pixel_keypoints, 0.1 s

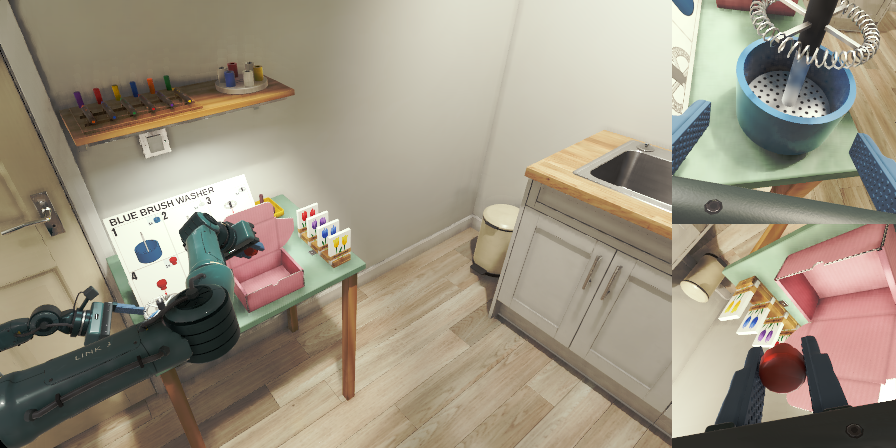R -202 64 1011, 33 24 91, -86 49 18, 28. L -511 270 1082, 83 21 52, 34 55 -76, 110. Base. Camera 900, -1 -81 -58

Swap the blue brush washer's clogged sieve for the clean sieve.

R368522508401543506387553500 L263652507316684507315630506 B500500500
